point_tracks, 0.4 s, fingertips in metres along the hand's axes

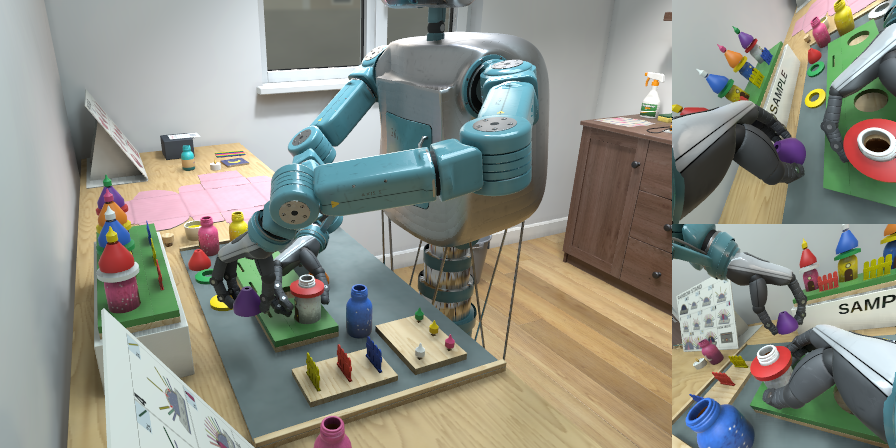R -52 133 896, 36 76 -55, -91 16 -37, 50, tips 15 15 124, 21 79 125, 4 80 125. L -141 122 835, 1 93 37, 89 16 -42, 40, tips 15 -16 124, 21 -71 125, 4 -72 125. Base. Camera 520, -1 -93 -37
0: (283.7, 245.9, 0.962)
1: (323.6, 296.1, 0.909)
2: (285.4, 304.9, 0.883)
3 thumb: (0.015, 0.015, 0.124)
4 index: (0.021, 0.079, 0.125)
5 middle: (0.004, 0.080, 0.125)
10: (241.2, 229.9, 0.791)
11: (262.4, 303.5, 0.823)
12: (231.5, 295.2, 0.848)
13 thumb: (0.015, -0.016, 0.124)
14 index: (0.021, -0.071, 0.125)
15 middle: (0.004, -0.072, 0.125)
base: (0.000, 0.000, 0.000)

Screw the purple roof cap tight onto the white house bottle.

0: (283.6, 246.0, 0.963)
1: (323.4, 296.3, 0.909)
2: (285.3, 305.0, 0.883)
5 middle: (0.004, 0.079, 0.125)
10: (260.0, 208.4, 0.795)
11: (278.8, 277.6, 0.842)
12: (250.7, 278.8, 0.839)
13 thumb: (0.016, -0.031, 0.122)
14 index: (0.020, -0.062, 0.124)
15 middle: (0.004, -0.067, 0.124)
